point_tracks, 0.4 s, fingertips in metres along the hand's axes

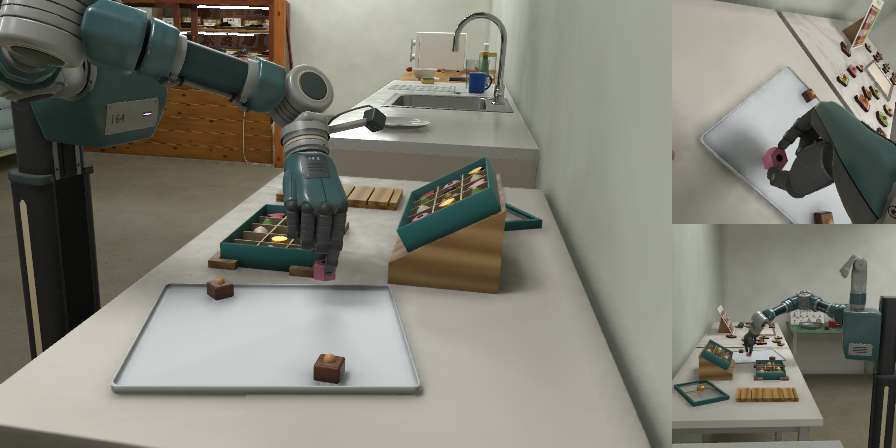R -13 47 862, -3 96 28, 25 28 -93, 14, tips 15 24 124, 15 64 125, 7 44 69, -10 41 61, -22 40 55. Base. Camera 352, 3 -96 -29
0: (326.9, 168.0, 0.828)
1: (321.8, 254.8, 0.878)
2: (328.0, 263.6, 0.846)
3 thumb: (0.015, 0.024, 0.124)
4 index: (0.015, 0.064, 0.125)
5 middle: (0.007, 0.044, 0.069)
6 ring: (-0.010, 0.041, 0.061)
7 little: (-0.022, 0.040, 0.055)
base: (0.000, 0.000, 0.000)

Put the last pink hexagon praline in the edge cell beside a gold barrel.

0: (291.1, 137.6, 0.899)
1: (287.9, 220.8, 0.943)
2: (292.7, 224.8, 0.925)
3 thumb: (0.015, 0.029, 0.123)
4 index: (0.016, 0.059, 0.124)
